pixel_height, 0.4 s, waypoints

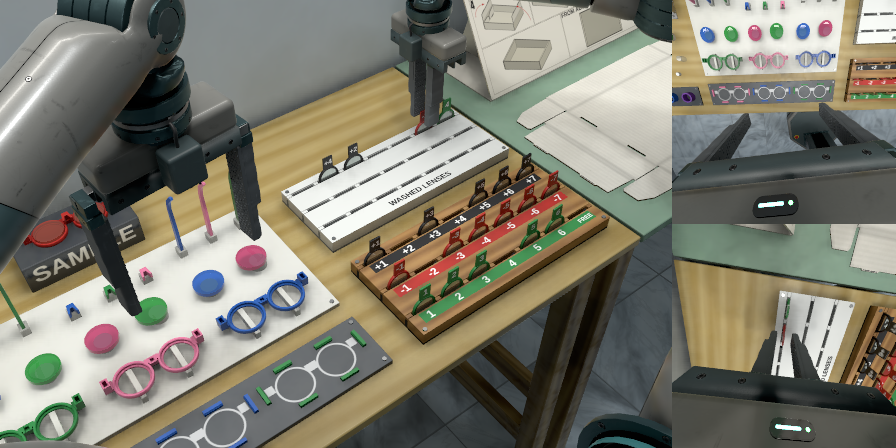R 115 734 1006, 0 100 0, 57 0 -82, 26. L -164 508 472, 0 100 0, 75 0 66, 128. Base. Camera 771, -3 70 71, 100 5 0

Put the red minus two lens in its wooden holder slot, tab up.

R424112038500500500474 L191259264 B500500500
